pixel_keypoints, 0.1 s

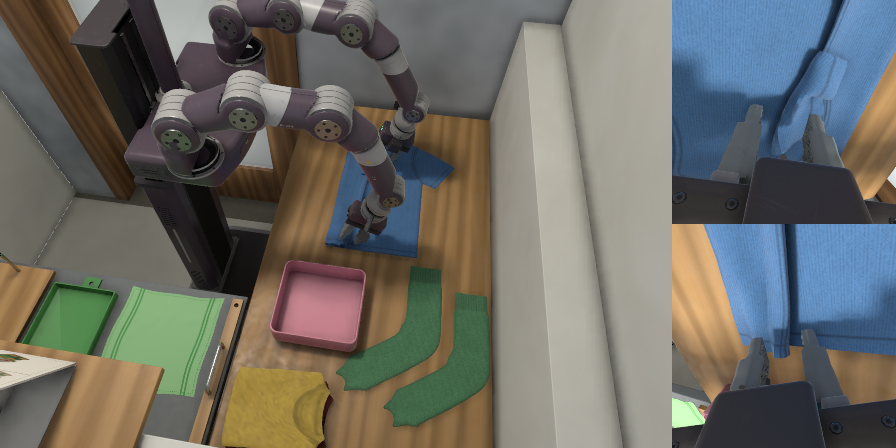R 40 32 1324, -40 49 77, 90 35 24, 32. L 144 -205 1475, -30 46 84, -94 -30 -16, 39. Base. Camera 1957, -1 -56 -83

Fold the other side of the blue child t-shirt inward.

R537482496509512499527521497 L565360498541394499559402497 B500500500
